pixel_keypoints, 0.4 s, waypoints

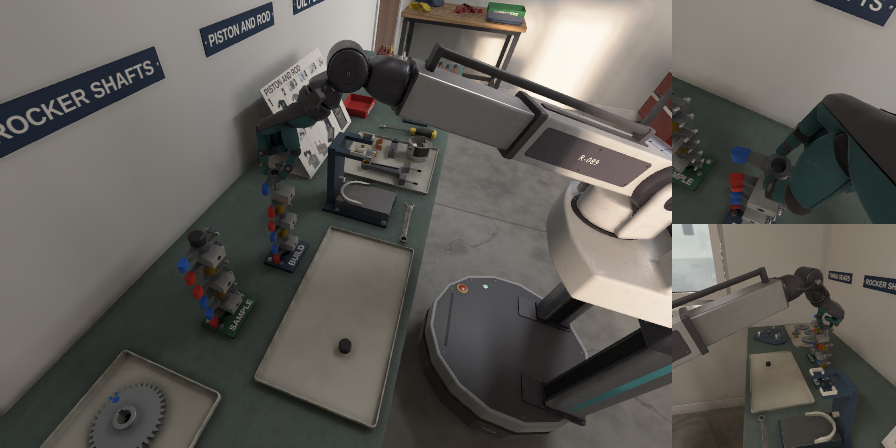R -122 -105 597, -16 89 42, -94 -27 22, 7, tips 15 26 122, 16 64 123, 7 33 70, -7 29 64, -17 31 57. Base. Camera 624, 4 -69 -72

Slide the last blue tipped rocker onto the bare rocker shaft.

R442326504441424508433420505t502513496i501489498m500500500r500500499l500500501 B500500500
